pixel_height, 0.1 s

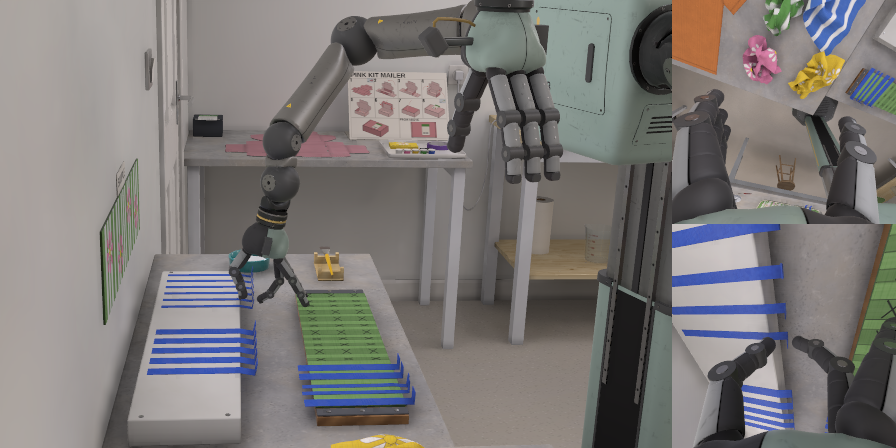R -146 648 1757, -22 98 -2, 97 22 10, 19, tips 0 -19 145, 23 103 129, 0 17 146, -23 103 129. L 171 192 972, 0 100 0, -40 0 92, 126, tips 0 76 145, 23 -74 147, 0 -74 147, -23 -74 147. Base. Camera 720, 1 27 96, 100 -3 0

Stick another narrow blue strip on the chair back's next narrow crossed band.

R252297063500500500491t500505500i500500500m500497500r500500500 L492150528 B500500500
